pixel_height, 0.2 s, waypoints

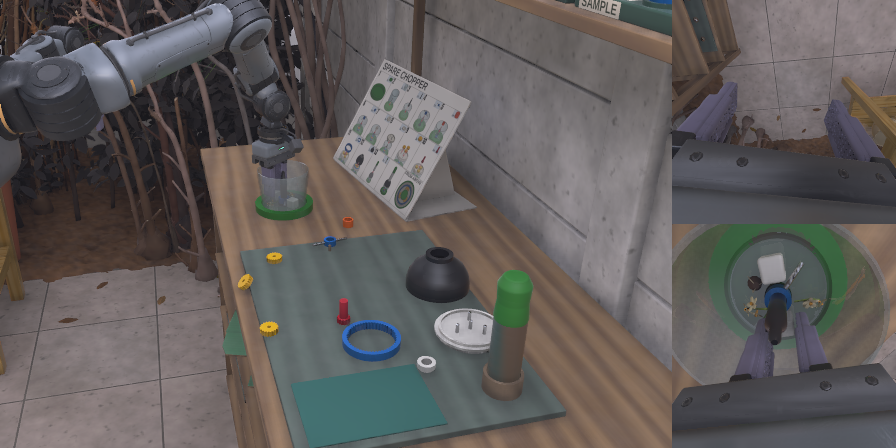R -144 675 1537, 0 100 -1, -63 -1 -78, 26. L -649 576 1714, 0 100 0, -100 0 3, 94. Base. Camera 716, 0 45 89, 100 0 0

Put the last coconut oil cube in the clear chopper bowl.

R274188042500500500499 L078124140 B500500500
